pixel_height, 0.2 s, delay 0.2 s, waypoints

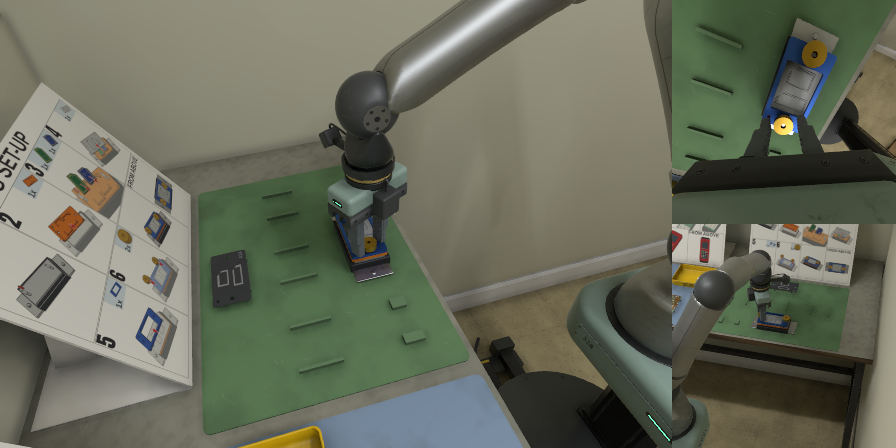R 24 446 456, 0 100 0, 76 0 65, 35. Camera 498, -4 67 74, 100 6 0

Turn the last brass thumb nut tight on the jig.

R368240051500587500479
